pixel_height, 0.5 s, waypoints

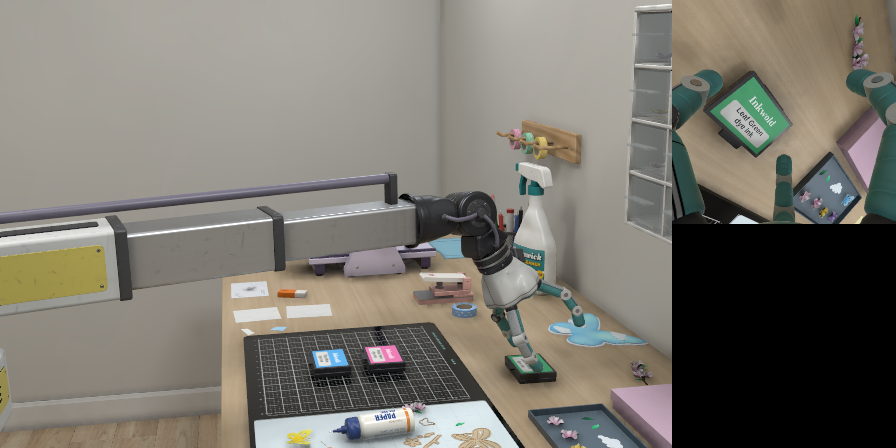R 316 493 1265, 49 87 2, 51 -27 -82, 114, tips 0 -65 147, 57 33 147, -56 32 147. Camera 548, -1 22 97, 100 3 0

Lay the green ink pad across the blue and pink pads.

R545357024491501549498t500502500i499499500m501499501
